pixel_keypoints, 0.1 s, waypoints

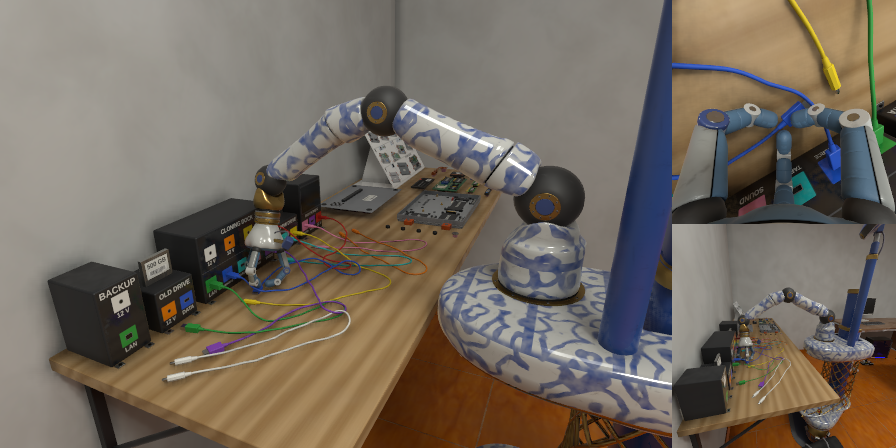R -178 148 1052, -10 99 3, -97 -9 -22, 18, tips 0 -17 133, 15 8 132, -15 8 133. Base. Camera 494, -4 -94 -34

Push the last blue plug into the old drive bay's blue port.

R429517500434593500415592499t500500500i500501500m500500500 B500500500
